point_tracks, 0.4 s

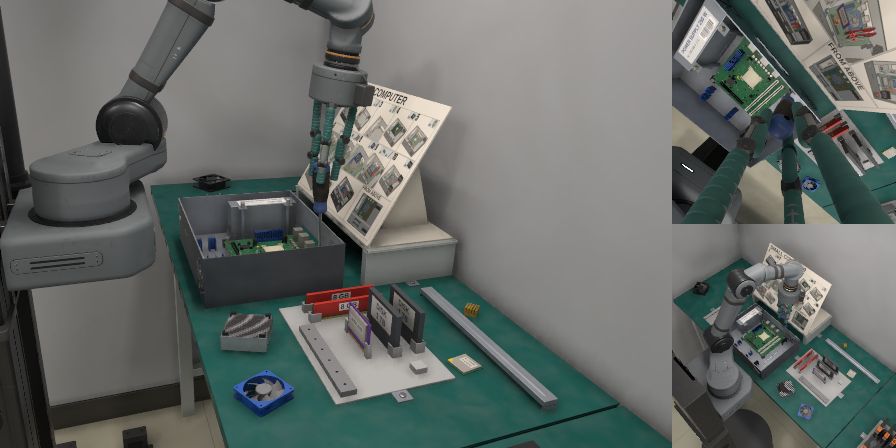R -25 -99 1067, -17 92 36, 91 1 41, 34. Base. Camera 491, 5 -93 -35
0: (332.5, 109.7, 1.024)
1: (309.1, 171.0, 1.056)
2: (334.8, 172.3, 1.078)
base: (0.000, 0.000, 0.000)

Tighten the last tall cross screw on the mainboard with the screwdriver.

0: (329.9, 111.4, 1.013)
1: (316.6, 171.0, 1.069)
2: (326.2, 173.8, 1.063)
